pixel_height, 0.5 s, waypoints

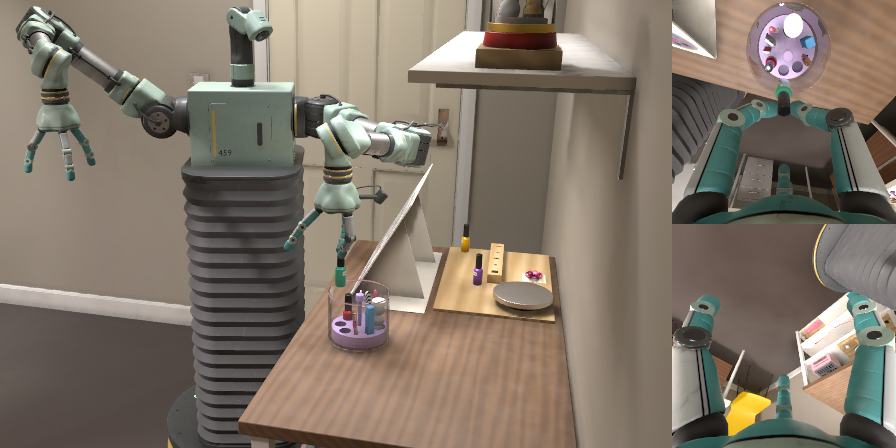R -631 401 1629, 0 100 0, 100 0 0, 142, tips 0 -82 147, 71 41 147, -71 41 147. L 6 523 1418, 0 100 0, 55 0 -84, 73, tips 0 16 146, 13 -8 146, -89 -51 135. Base. Camera 730, 0 31 95, 100 -1 0

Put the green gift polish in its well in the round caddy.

R062166328 L336282130500500500486t500496498i496506497m500500500 B500500500
